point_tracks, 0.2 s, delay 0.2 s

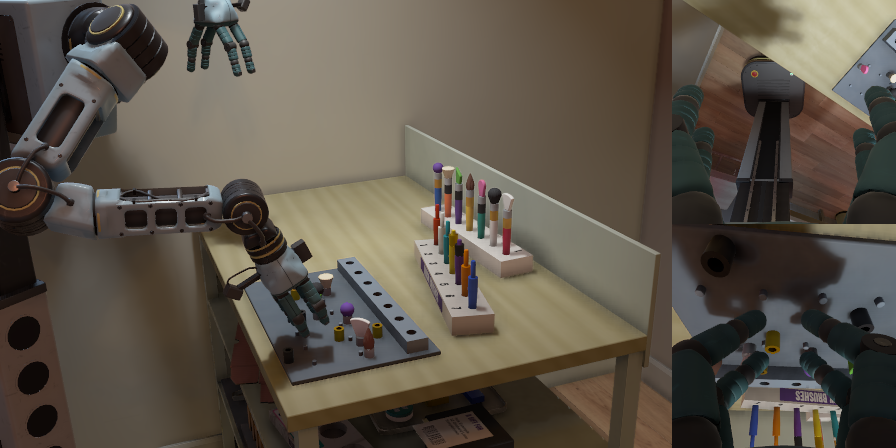R -44 149 1210, 41 79 46, -39 -30 87, 24, tips 19 -20 131, 19 20 131, -19 21 131, -19 -20 131. L -229 -313 1510, 4 94 35, 78 18 -60, 112, tips 19 66 131, 19 -66 131, -19 -66 131, -19 66 131. Base. Camera 610, -5 -94 -35
0: (273.6, 258.7, 1.155)
1: (312.3, 322.6, 1.191)
2: (302.3, 311.2, 1.229)
3: (0.019, -0.020, 0.131)
4: (0.019, 0.020, 0.131)
5: (-0.019, 0.021, 0.131)
6: (-0.019, -0.020, 0.131)
10: (213.2, 2.4, 1.468)
11: (242.8, 67.3, 1.470)
12: (196.9, 63.3, 1.549)
13: (0.019, 0.066, 0.131)
14: (0.019, -0.066, 0.131)
15: (-0.019, -0.066, 0.131)
16: (-0.019, 0.066, 0.131)
base: (0.000, 0.000, 0.000)

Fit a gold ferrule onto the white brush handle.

0: (327.1, 241.9, 1.133)
1: (370.6, 296.7, 1.187)
2: (352.7, 287.7, 1.220)
10: (213.6, 2.3, 1.468)
11: (243.1, 67.3, 1.470)
12: (197.2, 63.2, 1.549)
